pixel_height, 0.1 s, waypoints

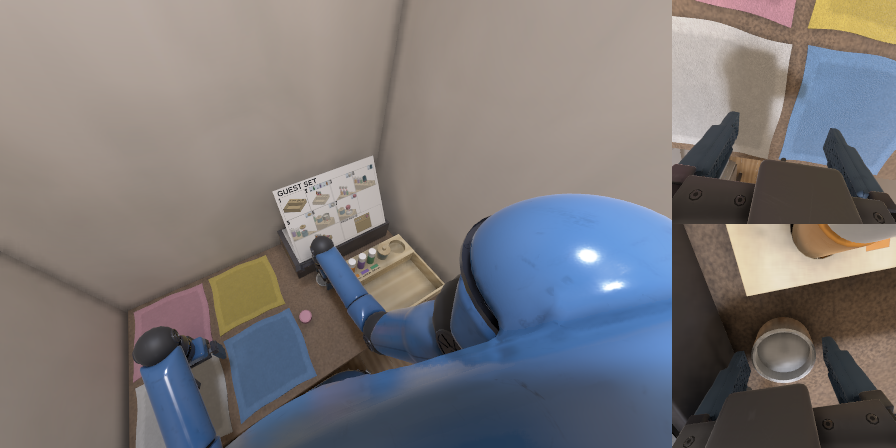R -46 868 427, 0 100 0, 50 0 -87, 80. L -376 764 110, 0 100 0, 87 0 50, 94. Base. Camera 911, 0 78 63, 100 0 0

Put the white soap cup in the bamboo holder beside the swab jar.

R324277038500500500500 L203362147500501500500 B500500500
